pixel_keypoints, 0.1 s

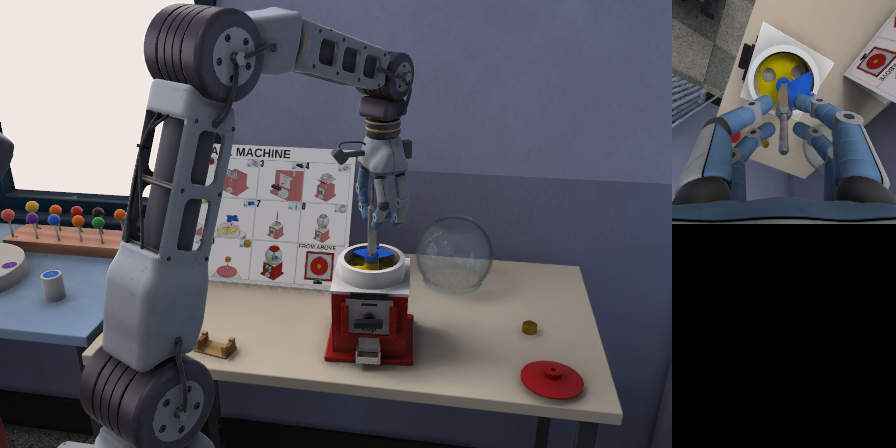R 81 -13 1183, 2 91 41, -35 -37 86, 21, tips 18 -19 146, 18 18 146, -18 18 146, -18 -19 147. Base. Camera 728, -1 -91 -41

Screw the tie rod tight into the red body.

R542389506552490509532480503t500501500i500500500m500500500r500500500 B500500500
